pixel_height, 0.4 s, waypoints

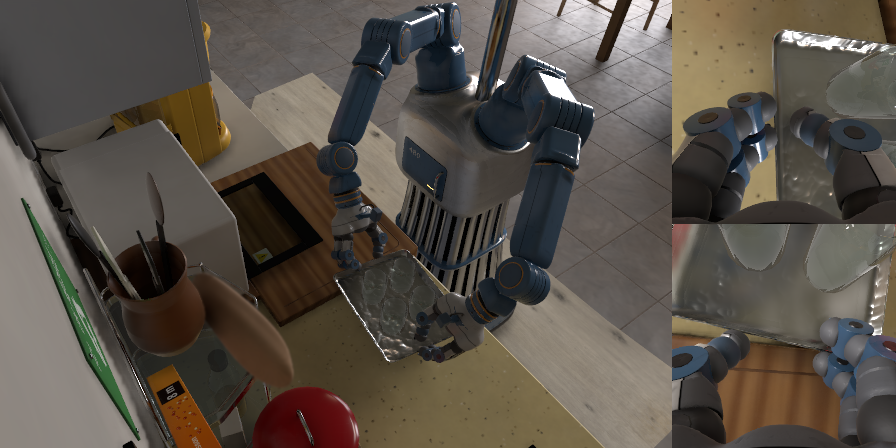R 63 930 777, 27 76 -59, -79 -18 -59, 51, tips 0 -38 116, 15 36 117, -15 36 117. L 178 918 558, -65 76 -8, -43 -28 86, 9, tips 0 16 116, 15 -15 118, -15 -16 118. Camera 988, 0 73 68, 100 0 0

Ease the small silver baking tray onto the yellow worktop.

R383278029498503498501t500501500i500500501m514503500 L442361035502505501491t500500500i500500500m498520486
